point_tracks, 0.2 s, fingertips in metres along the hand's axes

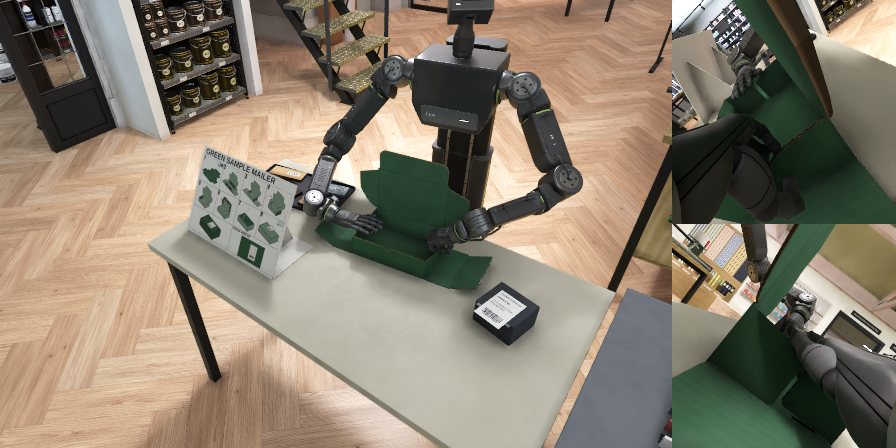R 97 35 1569, 59 75 30, 64 -21 -74, 25, tips 47 88 62, 22 121 81, 3 129 85, -15 122 81, -33 104 71. L 310 83 1463, 1 70 71, 90 31 -32, 12, tips 14 -22 91, 15 -54 91, 5 -38 53, -9 -35 50, -18 -33 45. Base. Camera 1023, -5 -78 -62
0: (343.1, 206.0, 1.533)
1: (359.8, 235.0, 1.585)
2: (369.1, 232.4, 1.552)
3 thumb: (0.047, 0.088, 0.062)
4 index: (0.022, 0.121, 0.081)
5 middle: (0.003, 0.129, 0.085)
6 ring: (-0.015, 0.122, 0.081)
7 little: (-0.033, 0.104, 0.071)
10: (441.3, 222.5, 1.378)
11: (440.6, 251.6, 1.458)
12: (430.6, 248.3, 1.468)
13 thumb: (0.014, -0.022, 0.091)
14 index: (0.015, -0.054, 0.091)
15 middle: (0.005, -0.038, 0.053)
16 ring: (-0.009, -0.035, 0.050)
17 little: (-0.018, -0.033, 0.045)
base: (0.000, 0.000, 0.000)

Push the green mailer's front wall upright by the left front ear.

0: (343.7, 209.1, 1.540)
1: (359.6, 237.8, 1.596)
2: (370.2, 235.0, 1.558)
3 thumb: (0.051, 0.081, 0.069)
4 index: (0.022, 0.120, 0.081)
5 middle: (0.004, 0.129, 0.086)
6 ring: (-0.015, 0.122, 0.082)
7 little: (-0.035, 0.100, 0.076)
10: (441.1, 223.7, 1.380)
11: (440.4, 252.7, 1.461)
12: (430.6, 249.4, 1.471)
13 thumb: (0.015, -0.022, 0.091)
14 index: (0.014, -0.056, 0.092)
15 middle: (0.005, -0.036, 0.065)
16 ring: (-0.009, -0.034, 0.054)
17 little: (-0.018, -0.033, 0.048)
